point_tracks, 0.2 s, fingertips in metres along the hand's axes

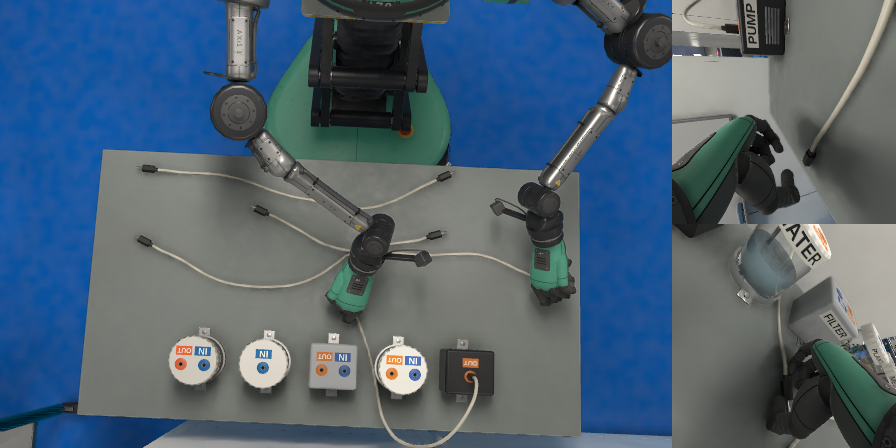R 22 143 1473, -23 10 97, -22 96 -15, 18, tips 18 23 106, 17 69 107, 6 43 68, -10 42 60, -22 40 54. L 452 121 1437, 67 37 65, 36 -92 15, 14, tips 17 -26 106, 17 -67 108, 6 -43 74, -10 -40 66, -22 -39 60. Base. Camera 1474, 2 -15 -99
0: (361.8, 293.1, 1.357)
1: (347.9, 284.1, 1.476)
2: (343.8, 302.5, 1.470)
3 thumb: (0.018, 0.023, 0.106)
4 index: (0.017, 0.069, 0.107)
5 middle: (0.006, 0.043, 0.068)
6 ring: (-0.010, 0.042, 0.060)
7 little: (-0.022, 0.040, 0.054)
10: (532.4, 264.0, 1.359)
11: (564.9, 275.9, 1.439)
12: (559.5, 291.8, 1.434)
13 thumb: (0.017, -0.026, 0.106)
14 index: (0.017, -0.067, 0.108)
15 middle: (0.006, -0.043, 0.074)
16 ring: (-0.010, -0.040, 0.066)
17 little: (-0.022, -0.039, 0.060)
base: (0.000, 0.000, 0.000)

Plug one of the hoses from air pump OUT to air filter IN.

0: (361.7, 293.2, 1.357)
1: (347.9, 283.8, 1.476)
2: (343.6, 303.0, 1.470)
3 thumb: (0.016, 0.024, 0.106)
4 index: (0.016, 0.072, 0.107)
5 middle: (0.006, 0.043, 0.072)
6 ring: (-0.010, 0.040, 0.064)
7 little: (-0.021, 0.040, 0.057)
10: (532.2, 264.3, 1.359)
11: (564.7, 276.0, 1.439)
12: (559.3, 292.1, 1.434)
13 thumb: (0.018, -0.026, 0.107)
14 index: (0.017, -0.068, 0.108)
16 ring: (-0.010, -0.041, 0.066)
17 little: (-0.021, -0.039, 0.060)
